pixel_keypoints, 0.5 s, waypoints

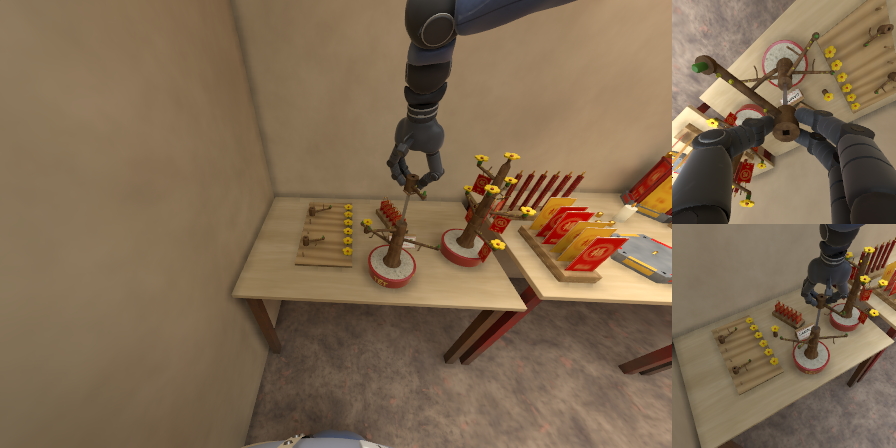R 210 -121 611, 17 60 78, -72 -46 51, 23, tips 0 -23 176, 15 23 177, -15 22 178. Base. Head 3 41. Camera 720, 0 -75 -66

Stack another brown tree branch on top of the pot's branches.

R580380513580440518571434505t500514495i500491497m500489496 B500500500
